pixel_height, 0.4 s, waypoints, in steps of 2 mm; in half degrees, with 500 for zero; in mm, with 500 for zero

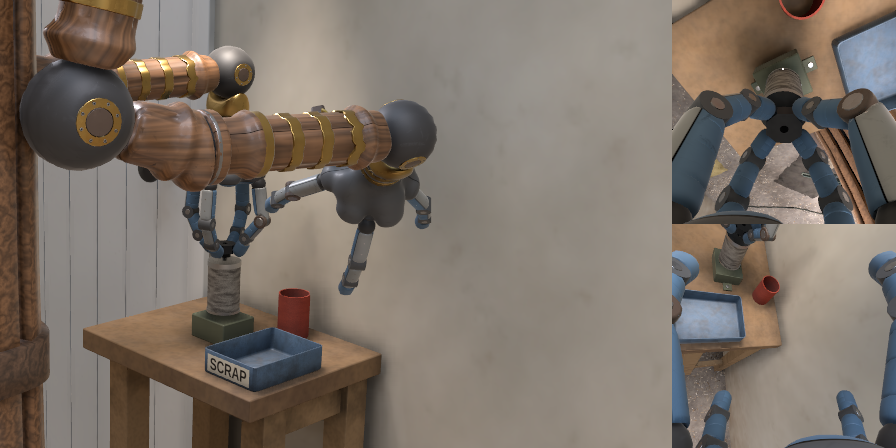R 38 372 1557, -19 55 82, 98 10 16, 195, tips 0 -110 179, 109 0 179, 0 109 179, -109 0 179. L -158 488 1776, 0 100 -1, 93 0 -37, 31, tips 0 25 178, 25 0 178, 0 -25 178, -25 0 178. Camera 1450, 1 24 97, 100 -5 0

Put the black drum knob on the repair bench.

R348211539 L224240484501475500485t500485492i478500488m498522488r523502487
